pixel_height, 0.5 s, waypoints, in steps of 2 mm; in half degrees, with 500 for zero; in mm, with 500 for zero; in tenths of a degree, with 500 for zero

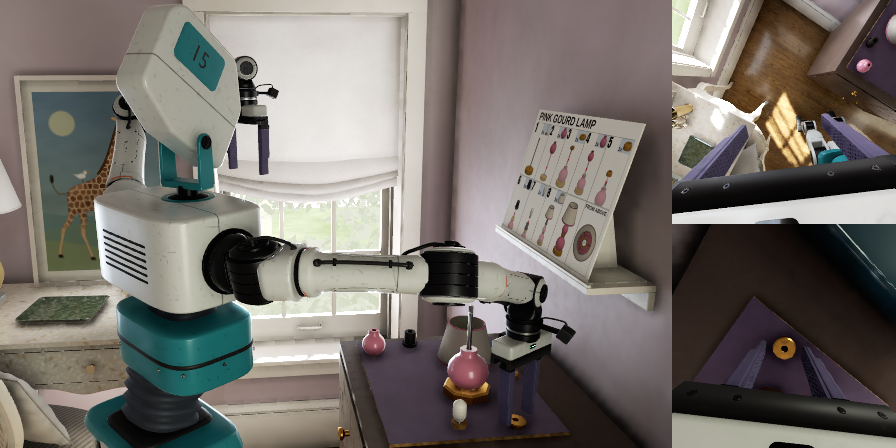R 357 659 1072, 0 100 0, -80 -1 -60, 62. L -238 249 1612, 0 100 0, 70 0 -72, 128. Base. Camera 1544, 0 25 97, 100 0 0

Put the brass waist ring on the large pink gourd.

R515416437500501500460 L247166648 B500500500
